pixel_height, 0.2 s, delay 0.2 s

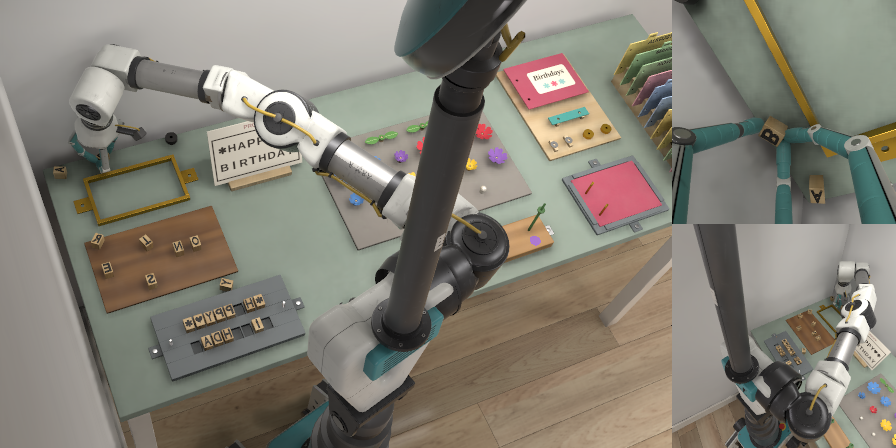R -327 1551 1036, -13 97 18, -58 7 -81, 16, tips 0 -31 201, 6 3 199, -6 3 200. Base. Camera 1572, 10 86 50, 99 -11 0

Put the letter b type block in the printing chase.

R106158061502472492485t500504499i497496499m503496499 B500500500
